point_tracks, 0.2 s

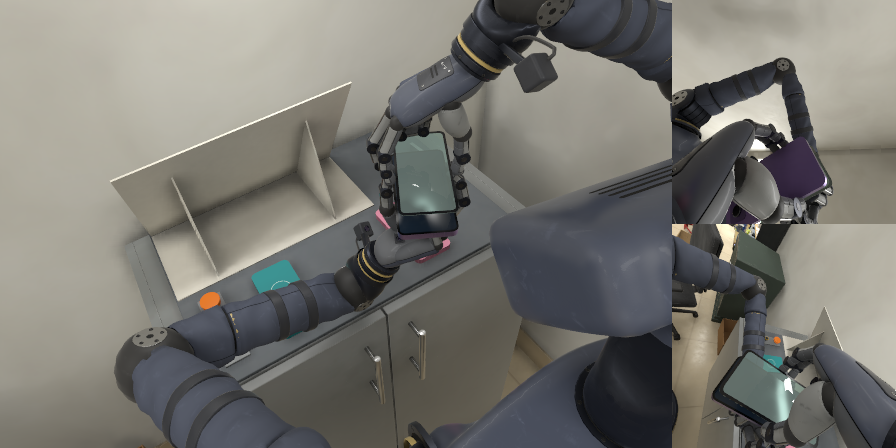R 105 -68 617, 12 68 72, -99 7 10, 65, tips 15 6 125, 24 87 125, 6 86 125, -10 41 63, -21 39 57. L 109 -61 669, -12 -73 -67, -99 7 9, 65, tips 14 -7 124, 24 -87 126, 6 -87 125, -10 -43 56, -22 -42 51. Base. Camera 739, -12 -68 -72
0: (421.8, 79.2, 0.530)
1: (457.5, 164.2, 0.612)
2: (386.2, 170.0, 0.621)
3: (0.015, 0.006, 0.125)
4: (0.024, 0.087, 0.125)
5: (0.006, 0.086, 0.125)
6: (-0.010, 0.041, 0.063)
7: (-0.021, 0.039, 0.057)
10: (418.8, 241.7, 0.749)
11: (385.7, 179.5, 0.673)
12: (450.9, 174.2, 0.665)
13: (0.014, -0.007, 0.124)
14: (0.024, -0.087, 0.126)
15: (0.006, -0.087, 0.125)
16: (-0.010, -0.043, 0.056)
17: (-0.022, -0.042, 0.051)
base: (0.000, 0.000, 0.000)

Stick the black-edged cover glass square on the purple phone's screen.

0: (421.2, 78.9, 0.531)
1: (455.9, 163.9, 0.614)
2: (386.8, 169.5, 0.622)
3: (0.015, 0.007, 0.125)
4: (0.024, 0.086, 0.125)
5: (0.006, 0.085, 0.125)
10: (418.8, 241.4, 0.749)
11: (391.2, 178.7, 0.672)
12: (444.9, 174.3, 0.665)
13: (0.017, -0.041, 0.119)
14: (0.023, -0.071, 0.125)
15: (0.006, -0.070, 0.122)
